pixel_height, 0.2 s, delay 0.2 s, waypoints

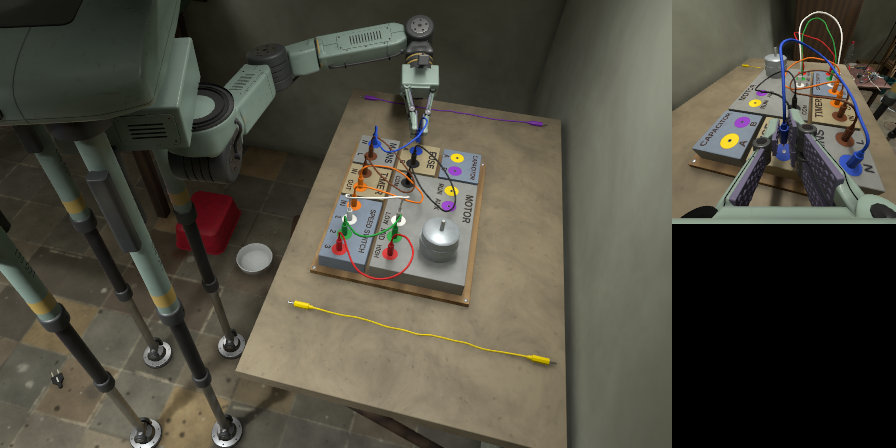R 183 738 921, -5 38 -92, -100 0 5, 11. Base. Camera 845, 0 76 65, 100 0 0

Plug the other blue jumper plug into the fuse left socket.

R418128103501500500489 B500500500
